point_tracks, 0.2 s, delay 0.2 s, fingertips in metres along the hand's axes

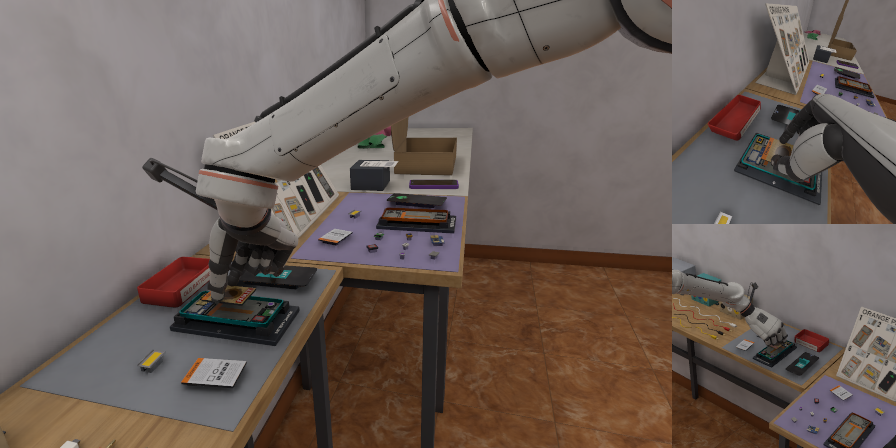R -180 99 729, -36 82 44, 28 -35 89, 12, tips 22 44 177, 22 93 178, 9 62 93, -14 58 83, -31 58 75. Camera 409, -5 -93 -35
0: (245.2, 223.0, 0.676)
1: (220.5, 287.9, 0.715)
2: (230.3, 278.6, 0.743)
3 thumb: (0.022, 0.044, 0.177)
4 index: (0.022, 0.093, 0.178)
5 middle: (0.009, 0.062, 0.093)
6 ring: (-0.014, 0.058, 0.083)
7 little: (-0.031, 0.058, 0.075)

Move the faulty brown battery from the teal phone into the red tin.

0: (219.2, 205.2, 0.719)
1: (199.2, 265.6, 0.763)
2: (205.5, 260.6, 0.781)
3 thumb: (0.023, 0.057, 0.173)
4 index: (0.023, 0.081, 0.174)
5 middle: (0.009, 0.064, 0.090)
6 ring: (-0.014, 0.061, 0.079)
7 little: (-0.031, 0.060, 0.072)
